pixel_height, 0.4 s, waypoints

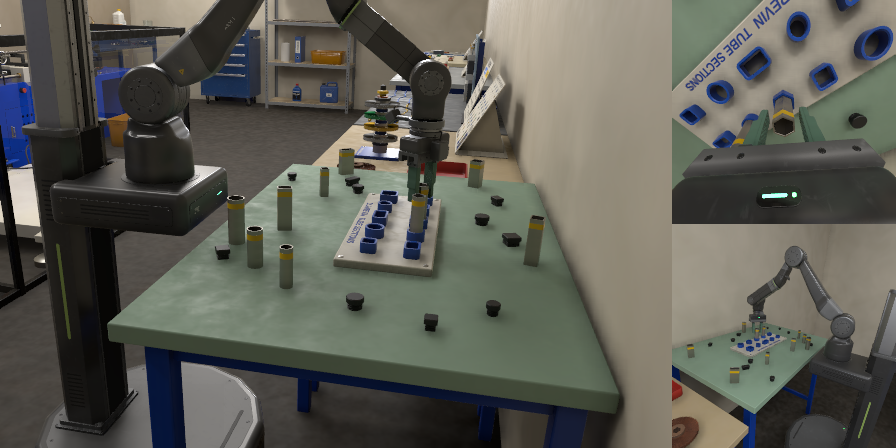R 183 344 1176, 0 100 0, 66 0 75, 43. Base. Camera 431, 1 33 94, 100 -3 0

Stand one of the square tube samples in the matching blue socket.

R423179116500500500500 B500501500
